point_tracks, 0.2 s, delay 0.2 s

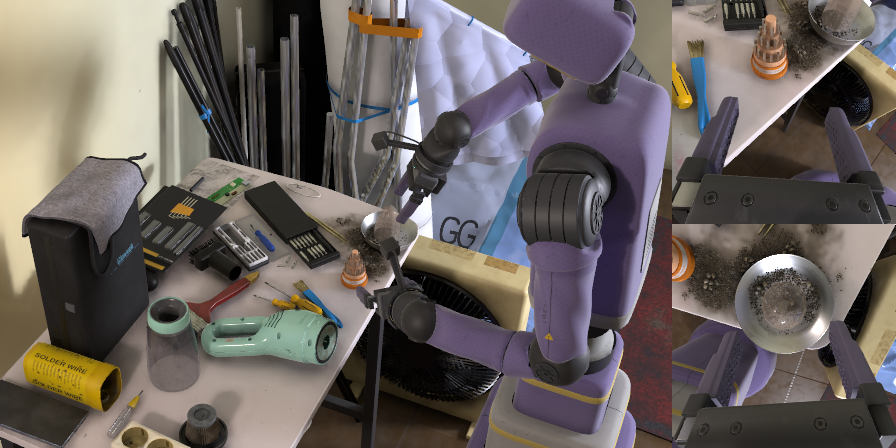R 118 -38 1933, -45 68 58, 0 -65 76, 68. L 79 106 1785, -28 -21 94, 95 -17 25, 68. Camera 1978, 3 -76 -65
0: (434.9, 153.5, 1.863)
1: (402.3, 217.6, 1.899)
2: (399.8, 186.4, 1.966)
10: (407.9, 308.1, 1.672)
11: (407.9, 282.5, 1.795)
12: (357.7, 292.6, 1.774)

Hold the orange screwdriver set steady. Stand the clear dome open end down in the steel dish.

0: (448.6, 140.8, 1.846)
1: (410.5, 203.6, 1.878)
2: (407.8, 172.8, 1.946)
10: (407.9, 308.2, 1.672)
11: (407.9, 282.5, 1.795)
12: (357.6, 292.7, 1.774)
